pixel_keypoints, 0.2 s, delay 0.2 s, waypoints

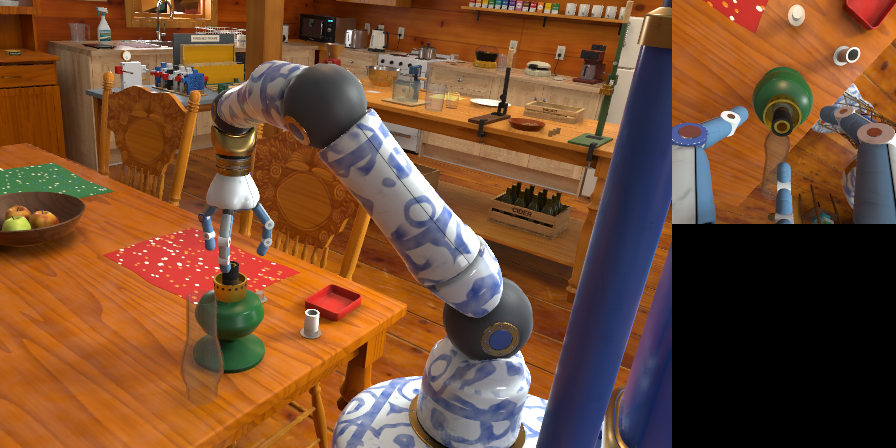R -185 50 1040, -8 93 36, 84 26 -49, 91, tips 0 -54 147, 47 27 147, -46 27 147. Base. Camera 654, 8 -93 -37

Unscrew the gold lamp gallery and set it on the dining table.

R396464507377546503416569511t500510500i491495500m509495500 B500500500
